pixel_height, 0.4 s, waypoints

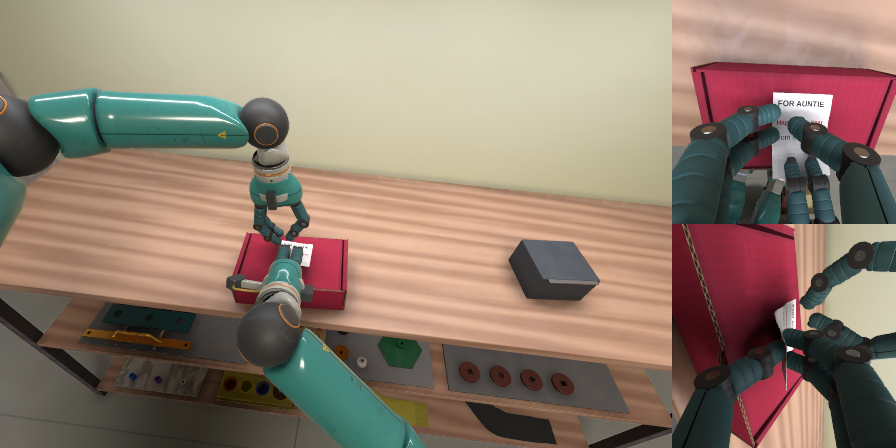R -57 477 378, 0 52 85, 9 -85 52, 0, tips 0 -6 144, 12 6 146, -12 5 146. L -77 465 439, 7 100 0, 100 -7 -5, 6, tips 0 12 145, 12 -11 146, -12 -11 147. Base. Camera 578, 4 70 71, 100 -6 0

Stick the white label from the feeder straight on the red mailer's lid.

R291263097484500501500t500516492i500484492m500485493 L288242088500500507500t500500500i500500500m500499500 B500500500
